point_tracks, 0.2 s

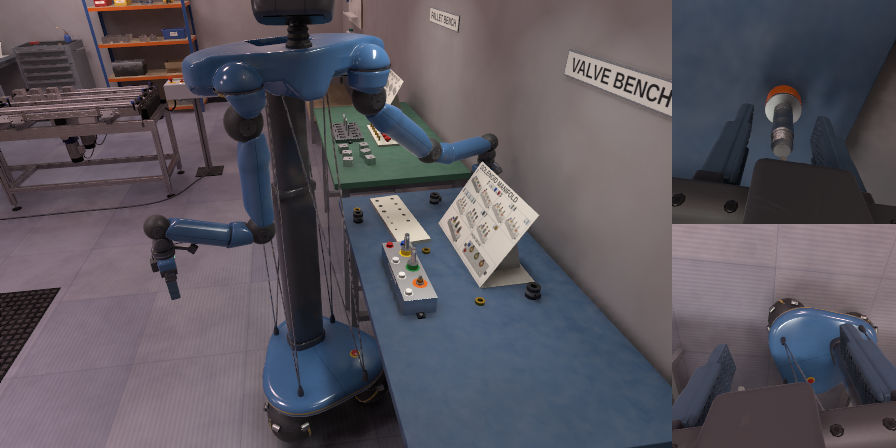R -525 200 1435, 3 85 52, -39 -47 79, 94. L 637 -145 1947, 3 86 51, 99 -11 12, 53. Base. Camera 959, -3 -86 -52
0: (164.0, 254.6, 1.373)
1: (174.5, 295.4, 1.390)
2: (170.9, 275.0, 1.480)
10: (484.1, 164.6, 1.886)
11: (488.0, 189.1, 1.952)
12: (472.3, 190.7, 1.943)
base: (0.000, 0.000, 0.000)

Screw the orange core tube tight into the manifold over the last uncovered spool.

0: (164.0, 254.6, 1.372)
1: (174.5, 295.4, 1.390)
2: (170.9, 275.1, 1.480)
10: (483.2, 170.0, 1.898)
11: (487.2, 194.1, 1.964)
12: (471.6, 195.8, 1.956)
